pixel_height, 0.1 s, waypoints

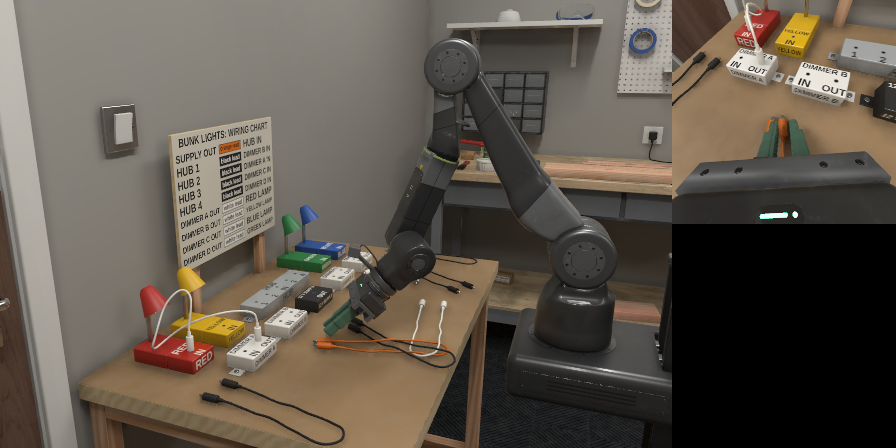R -14 530 1111, -74 67 -4, -5 0 100, 15. Base. Camera 567, 0 27 96, 100 1 0

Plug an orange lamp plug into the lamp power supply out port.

R328327034499497511500 B500500500
